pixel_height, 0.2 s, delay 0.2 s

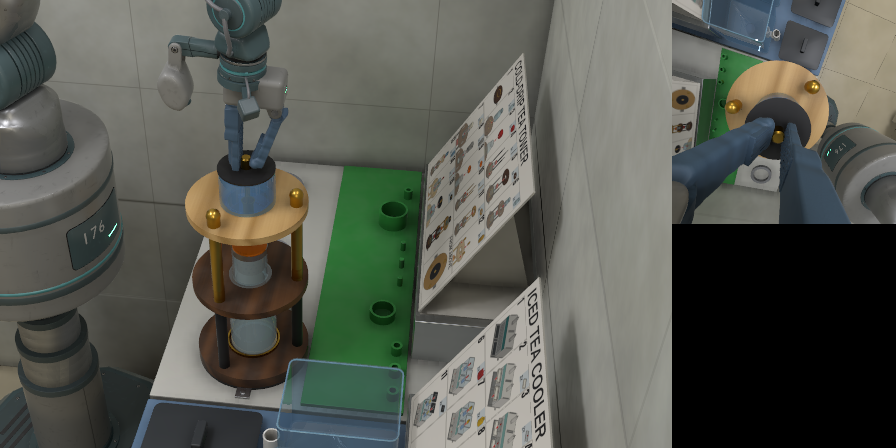R -122 821 1169, -6 100 0, -99 -6 11, 14. Base. Camera 1213, 1 63 78, 100 -2 0

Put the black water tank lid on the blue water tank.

R240159390500500500494 B500500500
